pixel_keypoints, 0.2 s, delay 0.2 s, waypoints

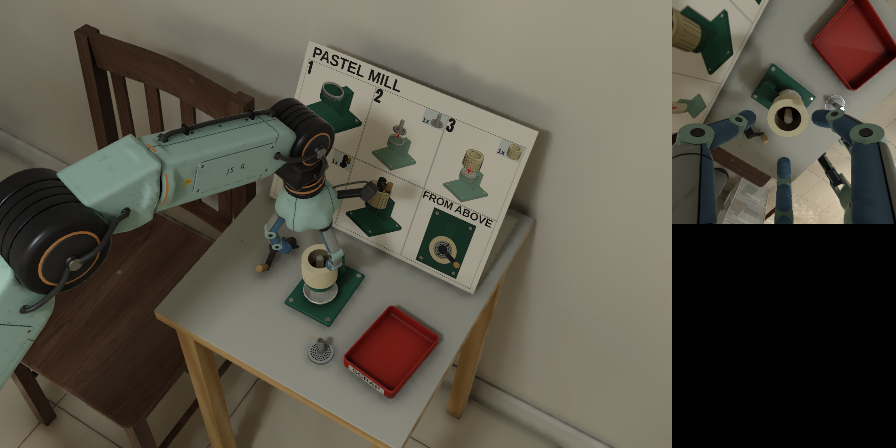R -34 30 1224, 7 58 81, -42 75 -51, 72, tips 0 -44 147, 38 22 147, -38 22 147. Base. Camera 1128, 0 -62 -79

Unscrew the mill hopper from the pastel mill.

R480481529497526523467580525t500500500i500500500m500500500 B501500500
